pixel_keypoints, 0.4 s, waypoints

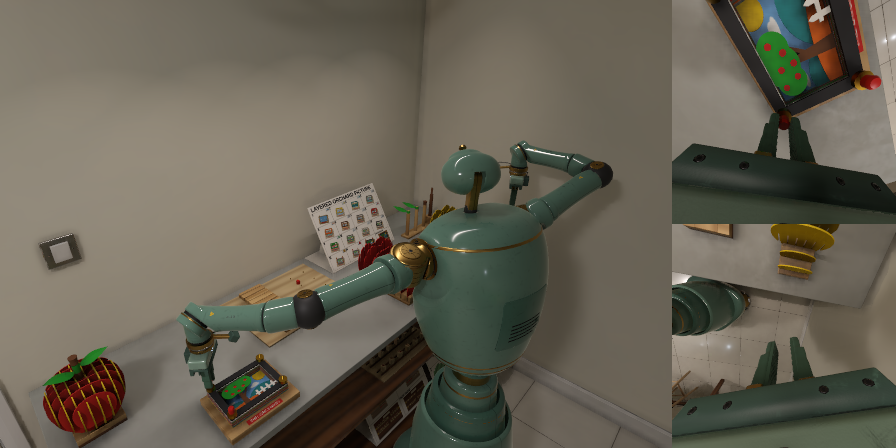R 728 -92 1672, 2 90 44, 37 -41 83, 18. L -347 428 1109, 3 90 43, 5 43 -90, 15. Base. Camera 952, -2 -90 -44

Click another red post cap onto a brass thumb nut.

R679424500 L367685504373740510375731498 B500500500
